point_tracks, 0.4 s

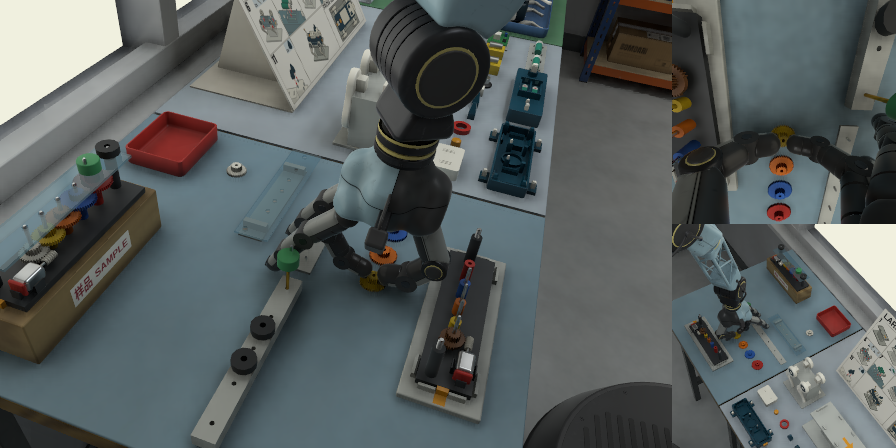R 44 60 676, -12 74 67, -94 -30 16, 6, tips 0 -17 158, 30 111 167, 0 13 160, -30 110 168. Camera 502, 8 -75 -66
0: (391.6, 195.5, 0.596)
1: (382.9, 277.7, 0.674)
2: (361.7, 270.6, 0.678)
3: (0.000, -0.017, 0.158)
4: (0.030, 0.111, 0.167)
5: (0.000, 0.013, 0.160)
6: (-0.030, 0.110, 0.168)

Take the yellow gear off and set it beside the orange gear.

0: (391.5, 196.3, 0.597)
1: (385.3, 279.1, 0.675)
2: (358.9, 270.3, 0.680)
3: (0.000, -0.021, 0.158)
4: (0.030, 0.117, 0.163)
5: (0.000, 0.017, 0.160)
6: (-0.030, 0.116, 0.164)
